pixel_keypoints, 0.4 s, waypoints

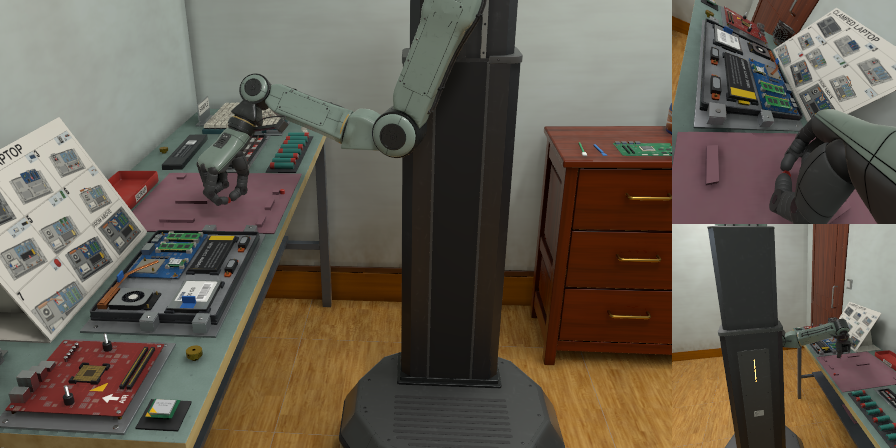R -248 -48 1541, 4 91 41, -74 30 -60, 0, tips 22 41 128, 25 67 131, 8 54 78, -13 50 70. Base. Camera 618, -4 -91 -41

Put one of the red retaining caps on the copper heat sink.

R383391493392463493385467493t501504499i501496498m500500499r500501500 B500500500
